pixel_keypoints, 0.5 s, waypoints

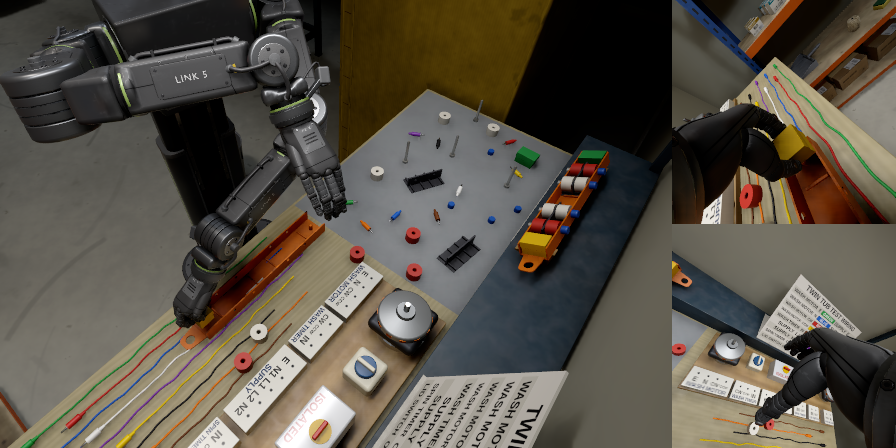R -22 -56 682, -1 61 79, 57 65 -50, 81, tips 13 -10 103, 18 89 104, 3 90 105, -11 90 102, -24 88 86. L -288 182 895, 0 61 79, 64 -61 47, 30, tips 13 -18 104, 20 -60 105, 5 -60 105, -9 -36 47, -18 -35 42. Base. Camera 1748, 1 -61 -79

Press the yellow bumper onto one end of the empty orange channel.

R484358500468418500503476500 L347587503371621499357638508t503470489i498515496m500514495r500500500l500500500 B500500500
